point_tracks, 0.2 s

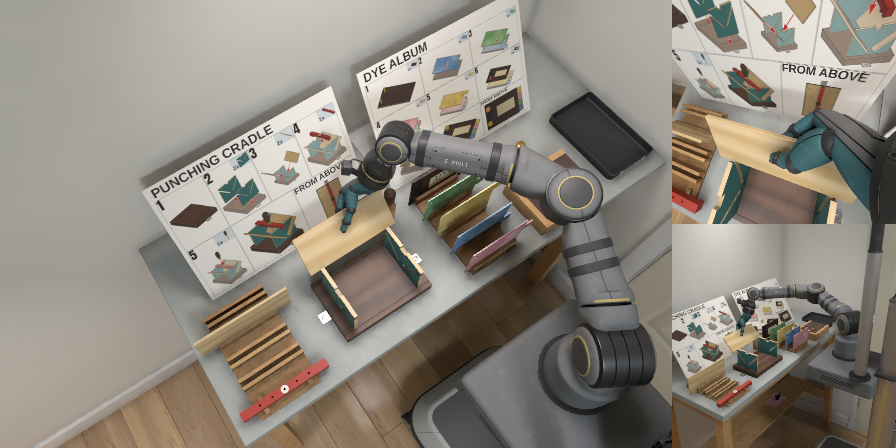R 13 4 1142, -25 95 17, -34 -25 91, 1, tips 13 31 104, 18 45 105, 3 46 105. Base. Camera 1155, -3 -44 -90
0: (356.4, 167.3, 1.121)
1: (343.3, 226.2, 1.132)
2: (339.6, 223.6, 1.151)
3: (0.013, 0.031, 0.104)
4: (0.018, 0.045, 0.105)
5: (0.003, 0.046, 0.105)
base: (0.000, 0.000, 0.000)

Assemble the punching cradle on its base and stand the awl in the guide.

0: (357.9, 169.3, 1.121)
1: (344.6, 228.2, 1.132)
2: (341.1, 225.7, 1.151)
3: (0.014, 0.044, 0.100)
4: (0.017, 0.036, 0.102)
5: (0.004, 0.041, 0.102)
base: (0.000, 0.000, -0.001)
